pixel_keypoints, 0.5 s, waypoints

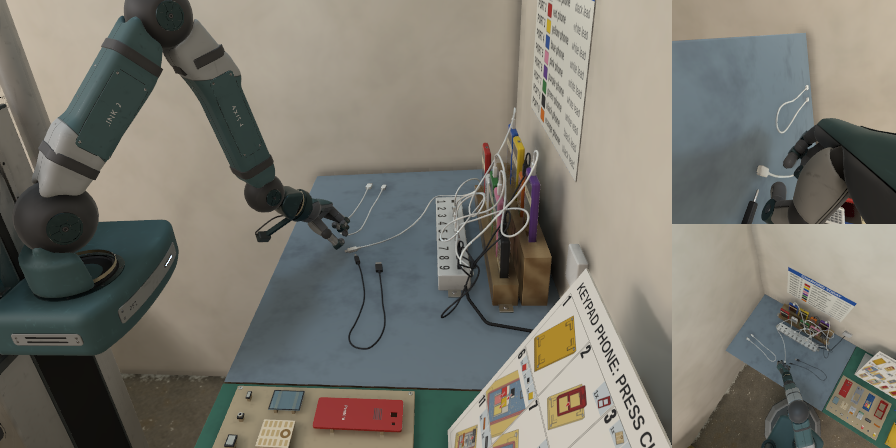R 24 35 1166, 71 68 20, 22 -47 85, 11, tips 17 28 106, 17 66 108, 6 43 74. Base. Camera 606, -11 -88 -46

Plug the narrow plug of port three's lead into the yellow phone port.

R481480516518542513522530517t500497500i500502500m500500500 B500500500
